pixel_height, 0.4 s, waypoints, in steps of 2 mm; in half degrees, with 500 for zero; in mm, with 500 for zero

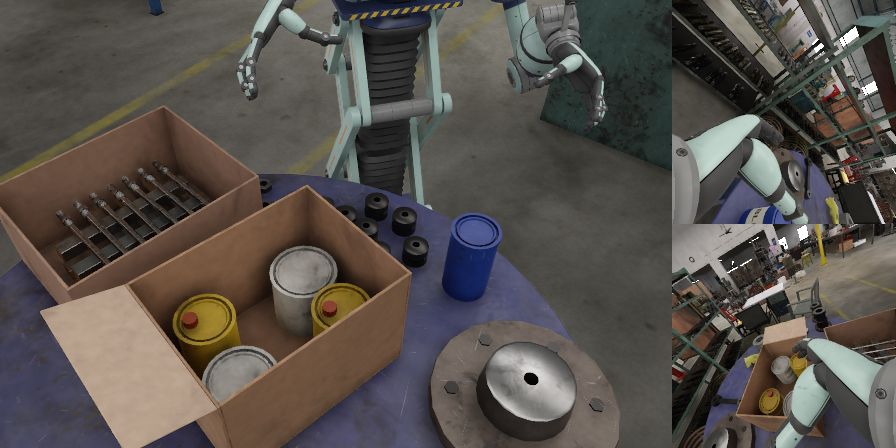R -56 531 851, 57 57 -59, -79 20 -58, 96, tips 15 -37 107, 21 130 107, 4 130 108, -13 131 105. L 420 644 933, -55 16 -82, -81 -32 48, 96, tips 15 12 123, 21 -106 124, 4 -106 125, -13 -107 122. Camera 1747, 0 72 69, 100 0 0

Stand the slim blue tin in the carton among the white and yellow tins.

R300083596526515449500t500500500i500500500m500500500r500500500 L567099552500500500500
